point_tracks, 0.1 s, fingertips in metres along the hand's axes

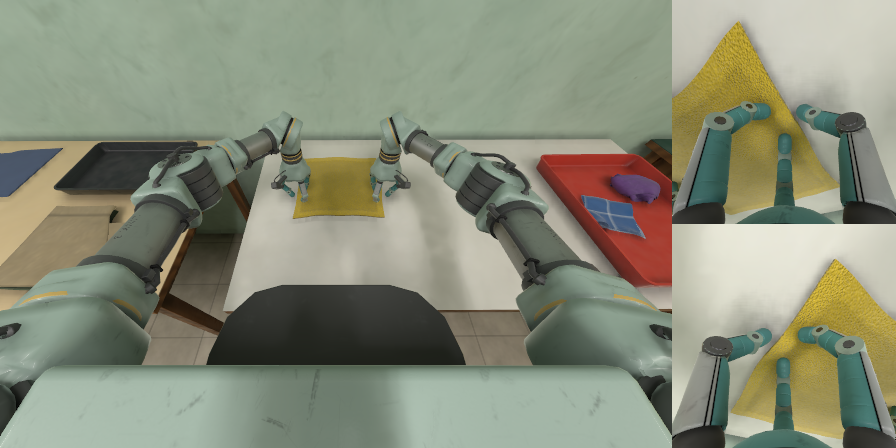R 154 -107 777, -1 57 82, -100 0 -1, 38, tips 0 -25 146, 24 13 146, -26 14 146. L -126 -106 776, 1 57 82, -100 1 1, 37, tips 0 25 146, 23 -13 146, -26 -13 147. Base. Head 0 54. Camera 588, 0 -58 -82
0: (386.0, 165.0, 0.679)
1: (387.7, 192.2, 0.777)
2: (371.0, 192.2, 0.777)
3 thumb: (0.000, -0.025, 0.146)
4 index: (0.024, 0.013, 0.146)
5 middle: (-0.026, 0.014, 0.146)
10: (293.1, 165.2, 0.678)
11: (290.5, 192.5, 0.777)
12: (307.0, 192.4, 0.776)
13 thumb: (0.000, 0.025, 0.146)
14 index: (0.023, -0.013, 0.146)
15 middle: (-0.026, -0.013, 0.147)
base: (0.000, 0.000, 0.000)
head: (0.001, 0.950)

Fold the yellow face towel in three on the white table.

0: (385.3, 166.5, 0.683)
1: (386.3, 193.5, 0.781)
2: (371.9, 193.5, 0.781)
3 thumb: (0.000, -0.021, 0.146)
4 index: (0.021, 0.013, 0.146)
5 middle: (-0.021, 0.012, 0.146)
10: (293.7, 166.6, 0.683)
11: (292.0, 193.6, 0.781)
12: (306.0, 193.6, 0.781)
13 thumb: (0.000, 0.020, 0.146)
14 index: (0.019, -0.011, 0.146)
15 middle: (-0.021, -0.011, 0.147)
